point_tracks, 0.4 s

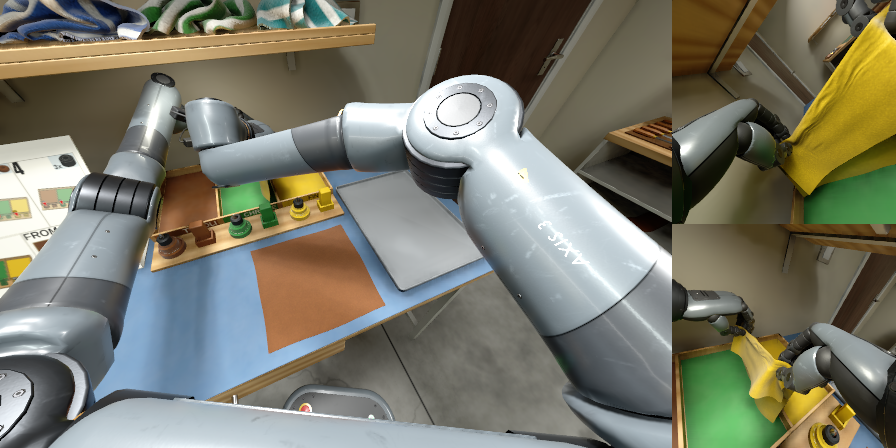R -209 -180 581, -26 34 90, 49 -76 43, 0, tips 18 46 121, 24 58 125, 6 52 123, -14 43 57. L -273 -273 718, 38 30 88, -74 66 9, 0, tips 19 -46 120, 25 -61 125, 6 -60 125, -13 -54 121. Base. Head 5 49. Camera 1298, 0 -66 -75
0: (250.6, 118.4, 0.472)
1: (251.8, 156.2, 0.576)
2: (256.8, 151.3, 0.585)
3: (0.018, 0.046, 0.121)
4: (0.024, 0.058, 0.125)
5: (0.006, 0.052, 0.123)
6: (-0.014, 0.043, 0.057)
10: (218.7, 109.9, 0.613)
11: (247.7, 139.9, 0.719)
12: (252.1, 135.5, 0.717)
13: (0.019, -0.046, 0.120)
14: (0.025, -0.061, 0.125)
15: (0.006, -0.060, 0.125)
16: (-0.013, -0.054, 0.121)
base: (0.000, 0.000, 0.000)
head: (0.082, 0.849)

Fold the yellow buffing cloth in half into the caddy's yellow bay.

0: (260.7, 123.2, 0.486)
1: (260.5, 159.1, 0.591)
2: (265.5, 154.6, 0.599)
3: (0.022, 0.073, 0.105)
4: (0.022, 0.036, 0.115)
5: (0.006, 0.039, 0.115)
6: (-0.013, 0.043, 0.057)
10: (230.1, 113.4, 0.628)
11: (254.9, 143.1, 0.735)
12: (259.4, 139.1, 0.734)
13: (0.022, -0.072, 0.105)
14: (0.023, -0.038, 0.115)
15: (0.006, -0.049, 0.120)
